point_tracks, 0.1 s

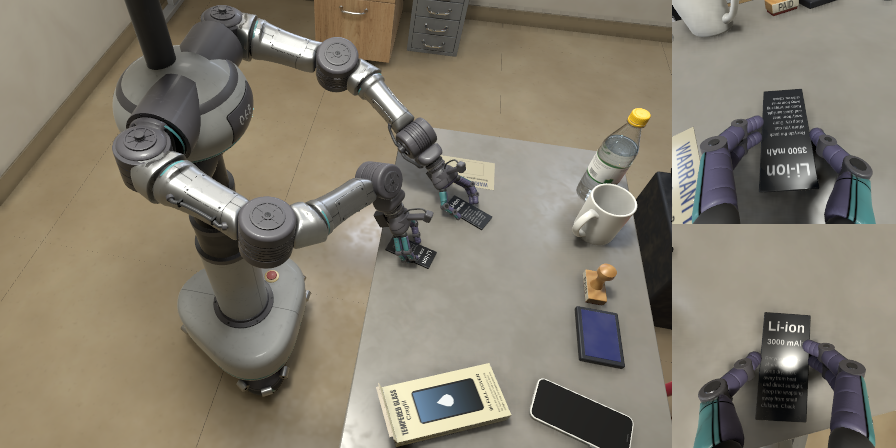R 148 47 945, 44 71 55, -35 70 -62, 36, tips 0 -24 96, 8 20 97, -8 25 97. L 262 -35 1008, 61 78 15, -72 62 -32, 38, tips 0 27 96, 8 -22 96, -8 -23 97. Camera 1654, 0 -60 -80
0: (389.1, 201.2, 0.879)
1: (416.9, 237.2, 0.963)
2: (409.4, 258.7, 0.928)
3: (0.000, -0.024, 0.096)
4: (0.008, 0.020, 0.097)
5: (-0.008, 0.025, 0.097)
10: (430.3, 158.3, 0.990)
11: (455.3, 214.6, 0.999)
12: (473.5, 197.1, 1.018)
13: (0.000, 0.027, 0.096)
14: (0.008, -0.022, 0.096)
15: (-0.008, -0.023, 0.097)

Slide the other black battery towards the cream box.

0: (387.6, 205.2, 0.876)
1: (415.4, 241.0, 0.959)
2: (408.7, 261.6, 0.926)
3: (0.000, -0.023, 0.096)
5: (-0.008, 0.021, 0.097)
10: (427.5, 159.4, 0.987)
11: (455.5, 212.9, 1.001)
12: (468.0, 200.5, 1.014)
13: (0.000, 0.021, 0.095)
14: (0.008, -0.017, 0.095)
15: (-0.008, -0.017, 0.096)
